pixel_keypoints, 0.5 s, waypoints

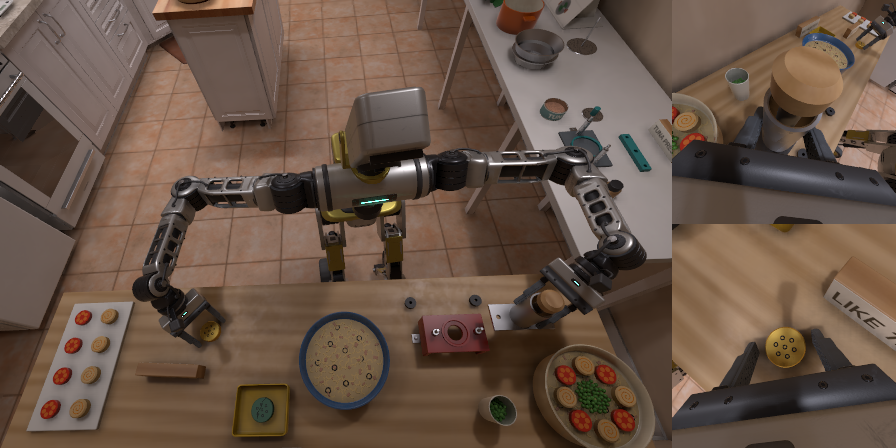R -350 294 873, 42 69 58, -65 68 -34, 74. L 426 193 694, -67 67 32, -52 -73 44, 51. Base. Camera 911, -5 -49 -87

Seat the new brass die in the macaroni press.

R342622501382643495364671506 L742578498682613493702645503
